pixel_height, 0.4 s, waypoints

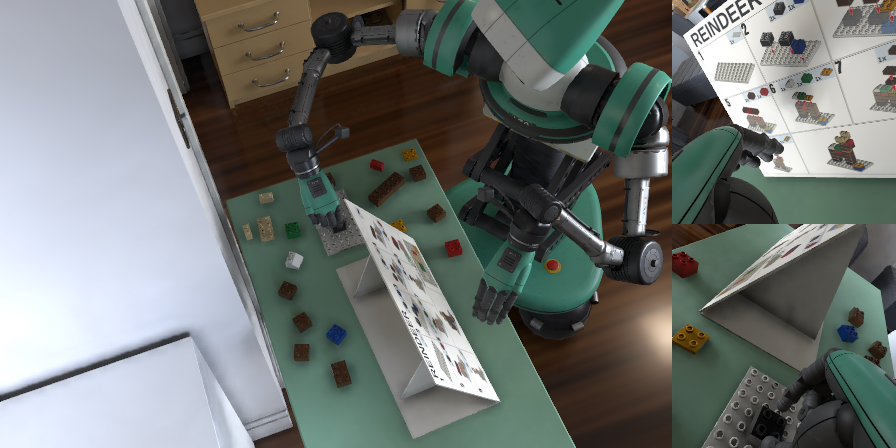R -125 1498 965, 12 99 4, 34 0 -94, 14, tips 15 25 125, 15 66 125, 6 43 74, -10 40 66, -22 40 59. L 198 1395 707, 0 100 0, 59 0 80, 96, tips 15 12 123, 21 -106 124, 4 -106 125, -13 -107 122, -28 -104 102. Base. Camera 1546, -7 84 53, 100 8 0

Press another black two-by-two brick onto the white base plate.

R335217046500500500490t500506500i501492500m500500500r500500500l500500499 L493291151 B500500500
